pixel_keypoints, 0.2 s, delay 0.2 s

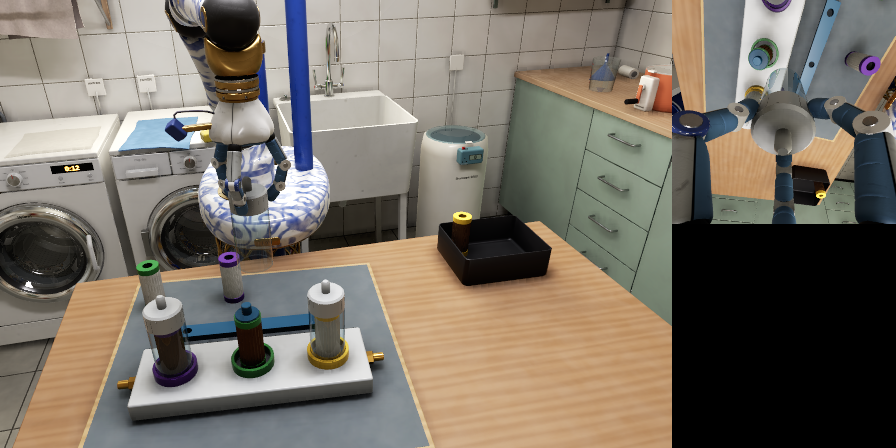R -132 -42 771, 1 89 46, 13 -46 88, 51, tips 0 -35 146, 29 16 146, -28 16 145. Base. Camera 1507, -2 -88 -47

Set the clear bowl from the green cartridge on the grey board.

R428376642421484654446468614t500516495i481486491m517489493 B500500500
